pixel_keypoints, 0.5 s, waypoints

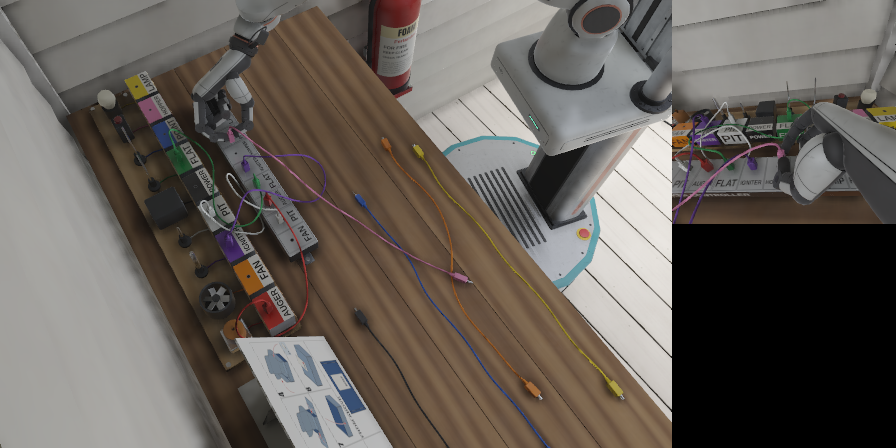R -236 -189 1287, 21 90 38, -96 27 -11, 0, tips 23 52 154, 28 79 157, 9 65 87, -15 61 78, -32 60 71. Base. Camera 1119, 0 -46 -89

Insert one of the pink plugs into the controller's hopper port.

R381301502402377502391381502t503511495i500488493m500500500r500500501l500500500 B500500500
